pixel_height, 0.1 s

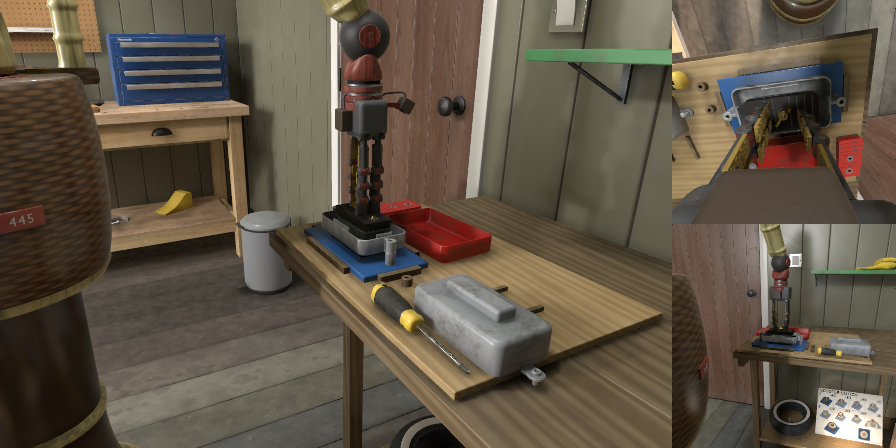R 46 263 848, 0 100 0, -36 0 93, 42. Base. Camera 377, 0 34 94, 100 0 0

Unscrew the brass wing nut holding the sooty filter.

R361198114500500500469 B500500500
